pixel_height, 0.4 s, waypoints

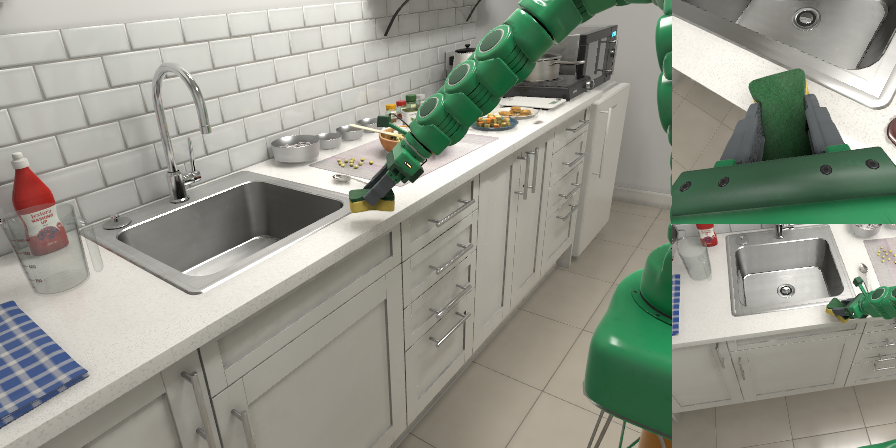R 45 385 1001, -71 70 3, 5 1 100, 45. Camera 455, -3 41 91, 100 8 0

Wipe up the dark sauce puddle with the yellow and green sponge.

R387189062500501499499
